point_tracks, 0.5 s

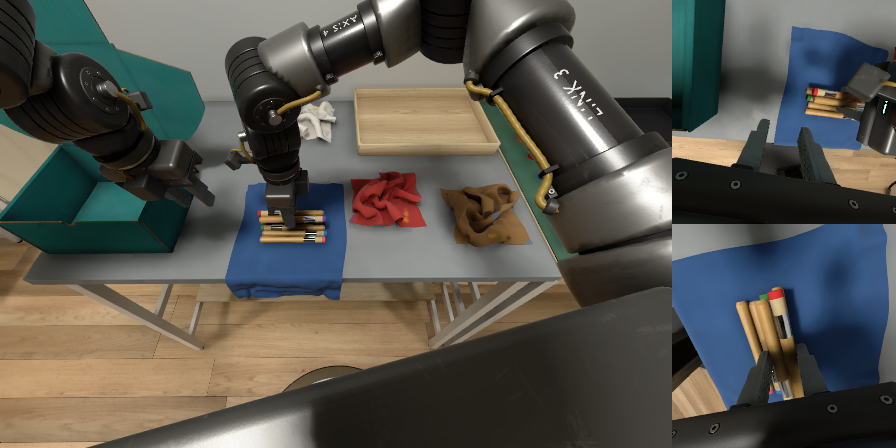R -95 -20 583, 0 57 82, -1 -82 57, 29. L -235 -42 469, 15 39 91, 99 -3 -16, 34. Base. Head -14 55. Camera 515, 0 -57 -82
0: (280.1, 172.0, 0.485)
1: (288.5, 223.1, 0.569)
2: (290.5, 204.3, 0.597)
10: (137.8, 153.7, 0.360)
11: (209.5, 197.1, 0.465)
12: (180.0, 198.4, 0.473)
base: (0.000, 0.000, 0.000)
head: (-0.243, 0.961)

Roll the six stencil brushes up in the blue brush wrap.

0: (279.7, 185.1, 0.481)
1: (288.2, 234.1, 0.566)
2: (290.3, 215.6, 0.593)
10: (137.9, 153.6, 0.360)
11: (209.5, 197.0, 0.465)
12: (180.0, 198.4, 0.473)
